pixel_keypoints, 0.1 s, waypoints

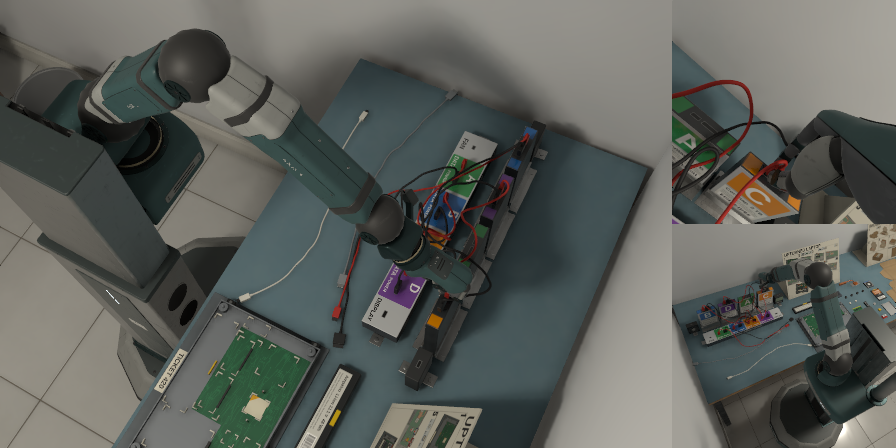R 196 116 1330, 11 44 89, 87 38 -30, 0, tips 15 36 124, 16 54 125, 6 45 63. Base. Camera 1431, -7 -44 -89

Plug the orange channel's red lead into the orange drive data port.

R612558499605594500618603499t502512496i502488495m500500500 B501500500
